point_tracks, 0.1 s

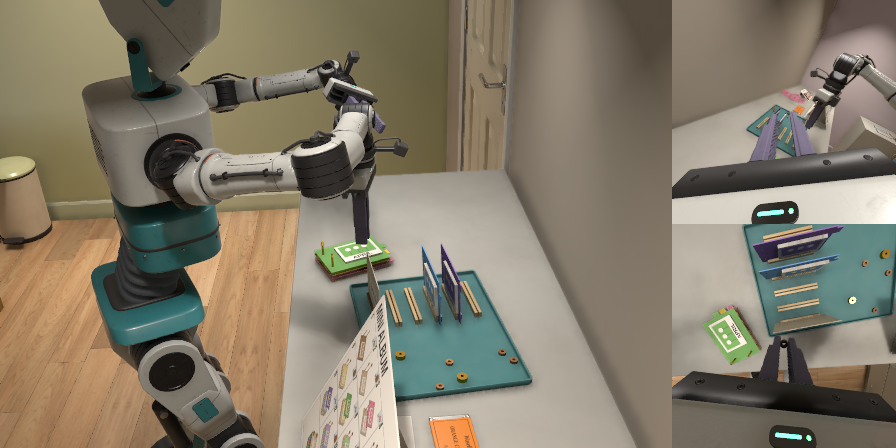R 56 24 1542, 6 87 48, -21 48 -85, 14. L 91 -232 1725, 39 59 -70, -79 -17 -59, 22. Base. Camera 1761, -6 -87 -49
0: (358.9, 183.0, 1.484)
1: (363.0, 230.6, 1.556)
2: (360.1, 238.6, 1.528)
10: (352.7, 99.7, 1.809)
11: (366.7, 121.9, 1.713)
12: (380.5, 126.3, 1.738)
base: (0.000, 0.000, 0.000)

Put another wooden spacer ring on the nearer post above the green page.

0: (346.1, 182.5, 1.528)
1: (349.7, 230.2, 1.595)
2: (347.9, 234.9, 1.578)
10: (352.7, 99.6, 1.809)
11: (366.8, 121.8, 1.713)
12: (380.6, 126.3, 1.738)
